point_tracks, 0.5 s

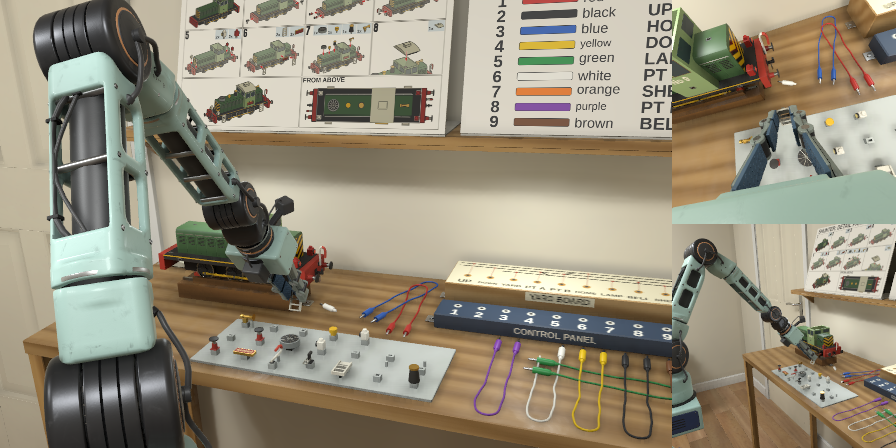R -78 120 1231, 28 52 81, 93 7 -37, 21. Base. Camera 1376, -5 -95 -31
0: (268.2, 257.4, 1.135)
1: (281.6, 288.3, 1.239)
2: (301.9, 290.8, 1.224)
base: (0.000, 0.000, 0.000)

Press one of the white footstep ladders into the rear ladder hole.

0: (239.3, 271.9, 1.163)
1: (264.9, 279.7, 1.277)
2: (274.5, 280.8, 1.270)
